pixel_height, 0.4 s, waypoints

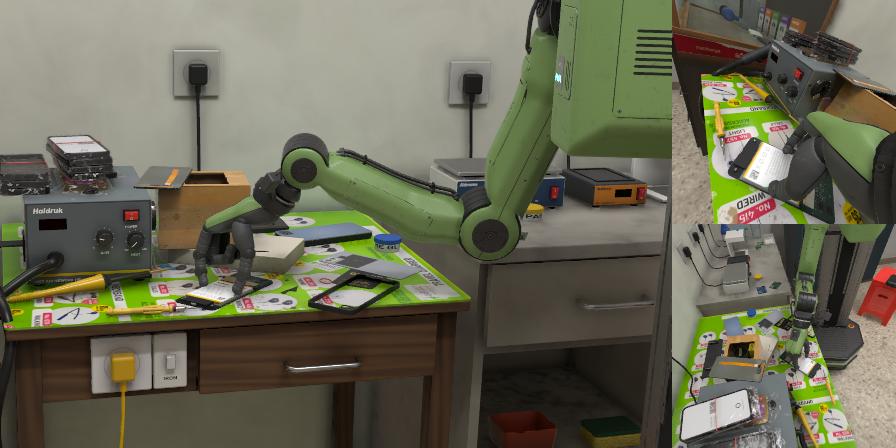R -154 506 1588, -11 97 -21, -86 1 50, 29, tips 15 17 124, 15 77 125, 6 43 69, -10 41 61. Camera 527, 1 25 97, 100 -3 0

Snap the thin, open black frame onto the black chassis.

R220280021500500500506t500496500i500503500m500500506r500499506
